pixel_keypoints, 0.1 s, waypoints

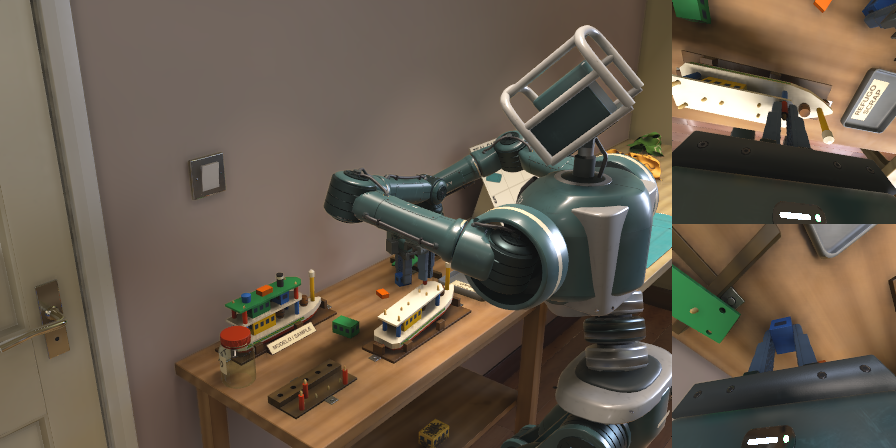R 179 140 1838, 2 93 36, 40 33 -86, 26. L 209 116 1615, 1 92 39, 68 -29 67, 9. Base. Camera 817, -2 -93 -36

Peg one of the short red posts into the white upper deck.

R566516500564575494568580506 L590503499590571497585575501 B500500500
